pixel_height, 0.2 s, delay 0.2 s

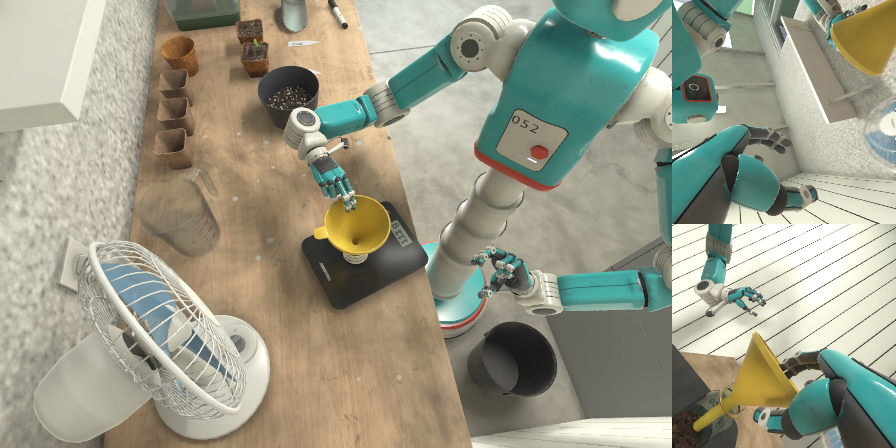R -5 595 352, 28 72 -64, 38 -69 -61, 35, tips 9 8 82, 15 53 83, 4 53 83, -6 26 43, -14 26 39. L 198 550 193, -79 -38 -48, 17 62 -77, 40, tips 10 -6 82, 15 -56 83, 4 -56 83, -6 -27 44, -14 -26 40. Camera 738, -3 89 46, 100 3 0

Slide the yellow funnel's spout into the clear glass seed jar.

R336178176500500500499t500500500i500500500m500500500r500500501l501500500 L480277188500500500501t500500500i500500500m500500500r500500500l500500500
